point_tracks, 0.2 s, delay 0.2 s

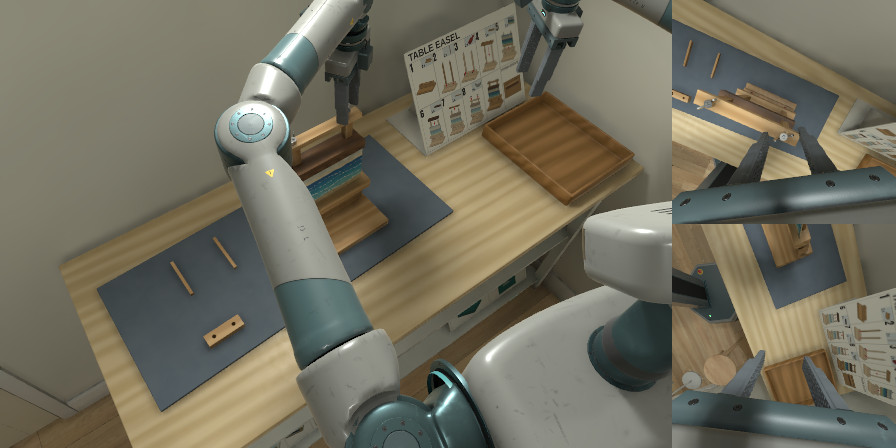R 412 -310 1024, 1 57 82, -13 -81 57, 69. L 25 -247 1034, 1 55 83, 36 -78 51, 54. Base. Camera 1061, -1 -57 -82
0: (549.0, 26.0, 0.926)
1: (536.4, 90.9, 0.999)
2: (521.6, 64.1, 1.049)
10: (347.1, 61.2, 0.934)
11: (352.5, 96.6, 1.053)
12: (340.6, 119.2, 1.015)
base: (0.000, 0.000, 0.000)

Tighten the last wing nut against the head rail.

10: (346.6, 61.2, 0.933)
11: (337.1, 97.7, 1.051)
12: (356.2, 117.6, 1.016)
base: (0.000, 0.000, -0.001)
